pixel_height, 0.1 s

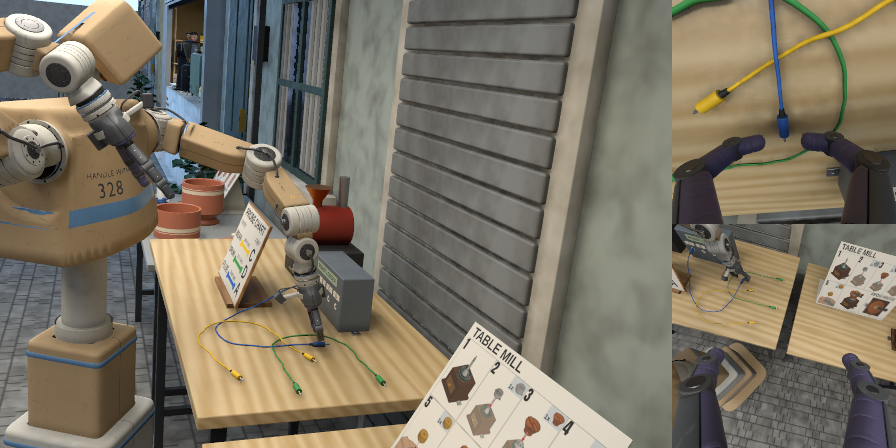R -293 243 1172, 54 81 25, 51 -7 -86, 126, tips 0 -74 146, 0 74 147. L 17 682 1610, 25 97 5, -20 0 98, 34, tips 0 25 130, 0 -26 130. Base. Camera 710, 2 23 97, 100 -9 0

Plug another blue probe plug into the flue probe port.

R153184467 L318342010500496500494t500498500i500505500 B500500500
